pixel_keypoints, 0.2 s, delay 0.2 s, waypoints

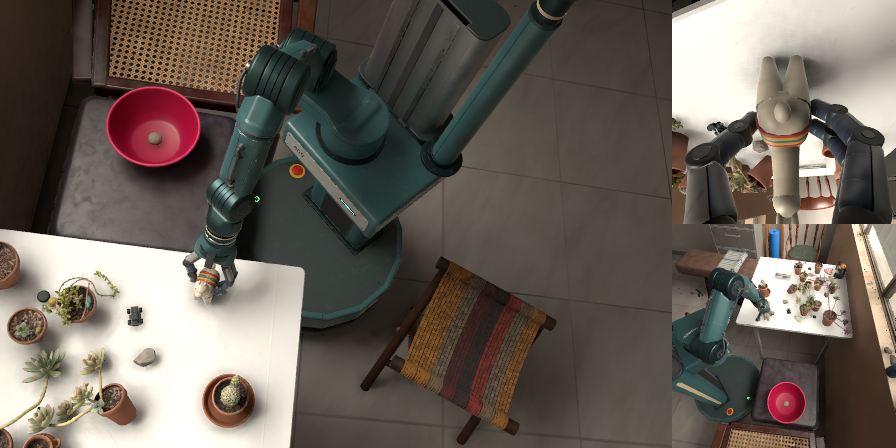R -253 114 1321, -31 70 65, 93 36 6, 38, tips 0 -26 122, 10 26 123, -10 26 123. Camera 2061, 20 -37 -91

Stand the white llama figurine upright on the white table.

R391479450356535453399559454t500486500i500514500m500513500
